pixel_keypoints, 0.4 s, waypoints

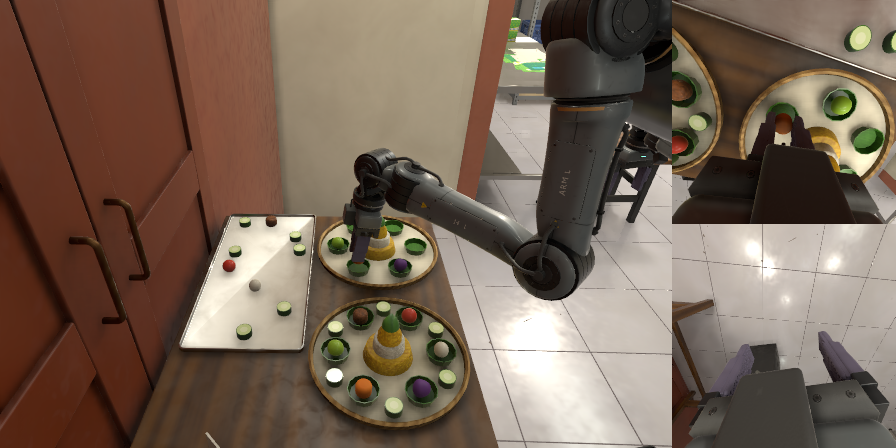R 817 -105 1264, 0 83 55, 97 -13 20, 94. L 48 62 988, -15 83 54, -9 -55 83, 25. Base. Camera 1462, 0 -83 -55

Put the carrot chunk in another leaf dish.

R798386500 L530479507519539504522554510 B500500500
